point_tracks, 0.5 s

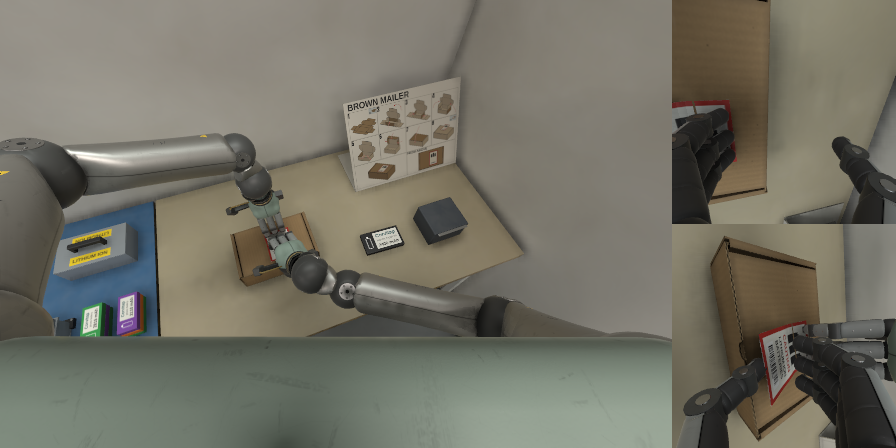R -148 75 755, -42 -10 90, -23 -95 -22, 26, tips 0 -26 145, 23 18 147, 0 18 147, -23 18 147. L -202 -33 832, -8 26 96, -33 -92 22, 99, tips 0 59 145, 23 -62 146, 0 -58 146, -23 -58 146. Base. Head 0 60. Camera 812, 0 -50 -87
0: (293.6, 260.0, 0.647)
1: (283.3, 257.8, 0.760)
2: (278.8, 242.3, 0.750)
3: (0.000, -0.026, 0.145)
4: (0.023, 0.018, 0.147)
5: (0.000, 0.018, 0.147)
6: (-0.023, 0.018, 0.147)
10: (261.7, 198.3, 0.716)
11: (263.2, 194.6, 0.845)
12: (274.0, 230.3, 0.818)
13: (0.000, 0.059, 0.145)
14: (0.023, -0.062, 0.146)
15: (0.000, -0.058, 0.146)
16: (-0.023, -0.058, 0.146)
base: (0.000, 0.000, 0.000)
head: (0.001, 1.046)

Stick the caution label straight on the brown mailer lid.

0: (322.0, 281.3, 0.602)
1: (306.4, 274.9, 0.715)
2: (302.4, 260.5, 0.706)
3: (0.000, -0.020, 0.145)
5: (0.000, 0.019, 0.147)
10: (262.0, 199.8, 0.719)
11: (263.2, 195.1, 0.847)
12: (274.2, 230.9, 0.823)
14: (0.023, -0.058, 0.148)
15: (0.000, -0.058, 0.147)
16: (-0.023, -0.057, 0.146)
